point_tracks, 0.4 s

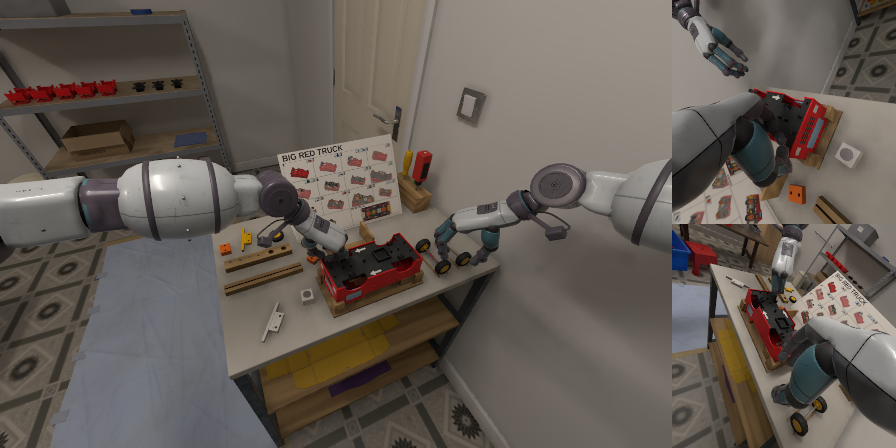R 311 78 676, 0 76 65, -90 -29 34, 48, tips 21 24 153, 34 92 154, 9 92 155. L -27 90 738, -4 54 84, -99 -15 5, 0, tips 24 -46 133, 28 -69 136, 9 -55 82. Base. Camera 662, 0 -76 -66
0: (475.5, 217.0, 0.598)
1: (473.6, 258.5, 0.665)
2: (445.2, 249.6, 0.687)
3: (0.021, 0.024, 0.153)
4: (0.034, 0.092, 0.154)
5: (0.009, 0.092, 0.155)
10: (325.4, 233.7, 0.636)
11: (321.5, 255.2, 0.738)
12: (328.7, 256.4, 0.737)
13: (0.024, -0.046, 0.133)
14: (0.028, -0.069, 0.136)
15: (0.009, -0.055, 0.082)
base: (0.000, 0.000, 0.000)

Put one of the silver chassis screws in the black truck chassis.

0: (475.5, 217.0, 0.598)
1: (473.7, 258.5, 0.665)
2: (445.1, 249.6, 0.687)
10: (325.5, 235.4, 0.640)
11: (321.6, 256.6, 0.742)
12: (328.8, 257.7, 0.741)
13: (0.025, -0.050, 0.132)
14: (0.028, -0.065, 0.134)
